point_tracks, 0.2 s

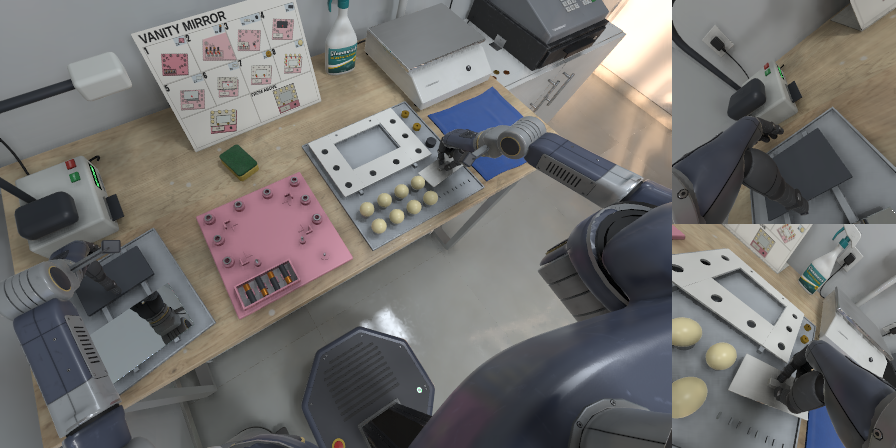R 301 -167 856, -3 44 90, -51 -78 36, 0, tips 14 36 124, 17 56 126, 7 44 68, -10 40 60, -21 40 55. L -506 100 678, -3 44 90, 64 70 -32, 96, tips 15 12 123, 21 -106 124, 4 -106 125, -13 -107 122, -28 -104 102. Base. Camera 1611, 3 -44 -90
0: (461.0, 132.2, 0.748)
1: (446.1, 165.3, 0.852)
2: (441.4, 160.2, 0.860)
3: (0.014, 0.036, 0.124)
4: (0.017, 0.056, 0.126)
5: (0.007, 0.044, 0.068)
6: (-0.010, 0.040, 0.060)
7: (-0.021, 0.040, 0.055)
10: (62.0, 249.0, 0.570)
11: (114.8, 289.1, 0.659)
12: (93.5, 249.5, 0.696)
13: (0.015, 0.012, 0.123)
14: (0.021, -0.106, 0.124)
15: (0.004, -0.106, 0.125)
16: (-0.013, -0.107, 0.122)
17: (-0.028, -0.104, 0.102)
base: (0.000, 0.000, 0.000)

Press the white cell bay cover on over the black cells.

0: (462.8, 123.5, 0.708)
1: (446.8, 159.4, 0.812)
2: (442.0, 154.1, 0.819)
3: (0.019, 0.061, 0.114)
4: (0.021, 0.031, 0.113)
5: (0.007, 0.044, 0.066)
6: (-0.010, 0.040, 0.058)
7: (-0.021, 0.039, 0.053)
10: (61.8, 249.2, 0.570)
11: (114.7, 289.3, 0.659)
12: (93.4, 249.7, 0.696)
